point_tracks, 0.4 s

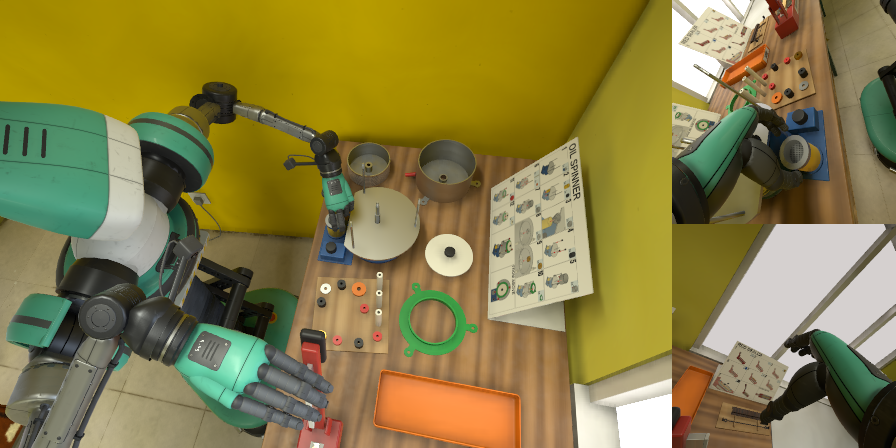R -61 197 538, 53 58 62, 76 0 -65, 96, tips 15 -12 123, 21 106 124, 4 106 125, -13 107 122, -28 104 102. L -4 -23 1213, 7 49 87, -25 -83 50, 65, tips 15 -7 124, 24 -86 125, 6 -87 125, -9 -39 64, -22 -40 58. Base. Camera 1129, -8 -50 -86
0: (221.1, 339.9, 0.464)
1: (257.8, 368.0, 0.576)
2: (320.9, 390.0, 0.500)
3: (0.015, -0.012, 0.123)
4: (0.021, 0.106, 0.124)
5: (0.004, 0.106, 0.125)
6: (-0.013, 0.107, 0.122)
7: (-0.028, 0.104, 0.102)
10: (330.2, 191.4, 1.109)
11: (330.1, 202.8, 1.234)
12: (337.4, 227.2, 1.192)
13: (0.015, -0.007, 0.124)
14: (0.024, -0.086, 0.125)
15: (0.006, -0.087, 0.125)
16: (-0.009, -0.039, 0.064)
17: (-0.022, -0.040, 0.058)
base: (0.000, 0.000, 0.000)

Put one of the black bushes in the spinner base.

0: (221.1, 340.0, 0.464)
1: (257.8, 368.1, 0.576)
2: (320.9, 390.1, 0.500)
10: (328.8, 194.6, 1.104)
11: (328.8, 205.7, 1.229)
12: (336.2, 230.4, 1.187)
14: (0.024, -0.087, 0.125)
16: (-0.010, -0.040, 0.066)
17: (-0.021, -0.039, 0.060)
base: (0.001, 0.008, 0.000)
